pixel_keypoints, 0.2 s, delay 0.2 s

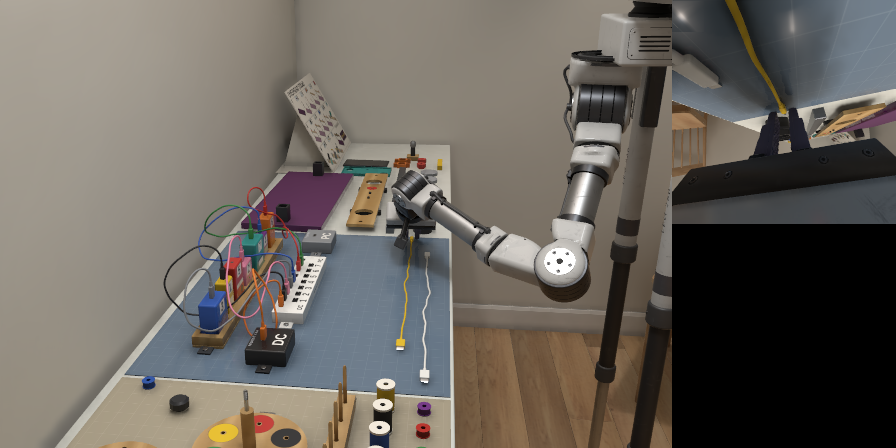R 181 22 1657, 11 42 90, -99 -3 13, 15. Base. Camera 1381, -2 -94 -34

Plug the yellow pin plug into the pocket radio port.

R574487503 B500500500
